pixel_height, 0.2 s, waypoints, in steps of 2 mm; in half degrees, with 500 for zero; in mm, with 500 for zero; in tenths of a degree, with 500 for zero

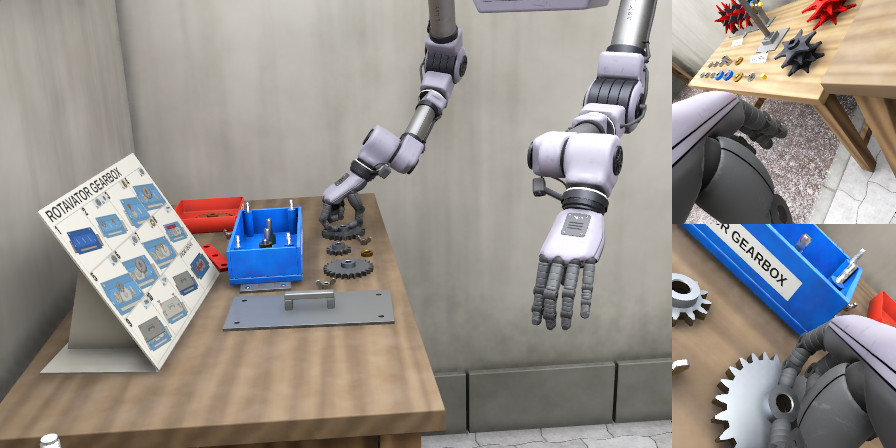R -15 541 1727, 0 100 0, -98 0 -20, 13, tips 14 26 108, 22 64 110, 5 44 69, -11 40 61, -27 38 55. L 300 452 1035, 0 100 0, 55 0 83, 96, tips 15 12 123, 26 -105 124, 5 -106 125, -16 -106 122, -40 -102 103. Base. Camera 1369, -2 29 96, 100 5 0

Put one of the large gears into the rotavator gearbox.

R340222424500502500487t504518492i499481489m500500497r500501497l500501498 L557303458
